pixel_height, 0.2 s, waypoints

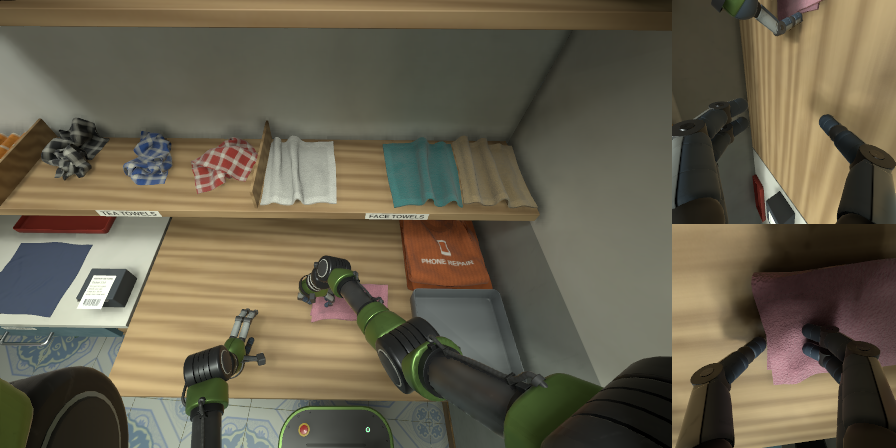R -59 993 390, 8 100 0, 100 -8 -1, 39, tips 0 -29 146, 12 28 147, -12 28 147. L -241 876 266, 12 58 80, -9 81 -58, 78, tips 0 49 145, 12 -47 146, -12 -47 146. Base. Head 0 54. Camera 1013, 0 81 58, 100 0 0

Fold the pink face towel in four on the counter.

R320301017499500497485t500509500i500492500m500492500 L249327137500500500501t500500500i500500500m500499500 B500500500 E504500
